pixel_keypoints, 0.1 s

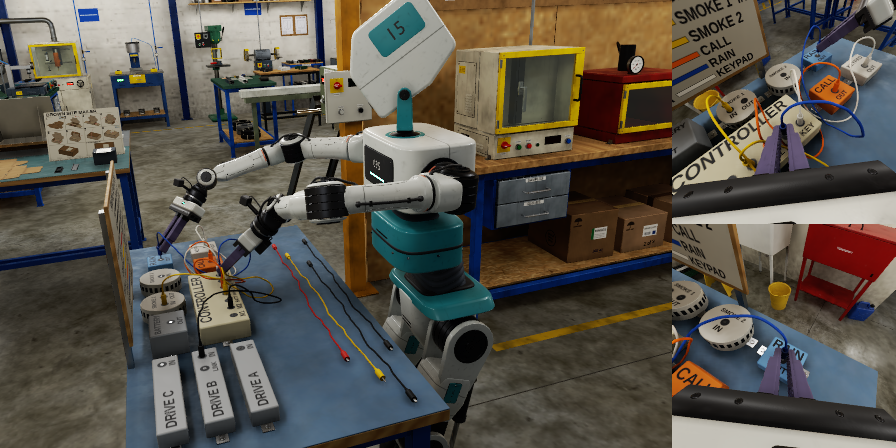R -544 74 1792, -49 85 -20, -67 -22 71, 11. L -308 122 1568, -65 63 42, 27 -33 90, 11. Base. Camera 720, -4 -94 -34

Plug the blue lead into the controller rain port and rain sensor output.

R348488501328537503326535499 L413528501389566498386570505 B500500500
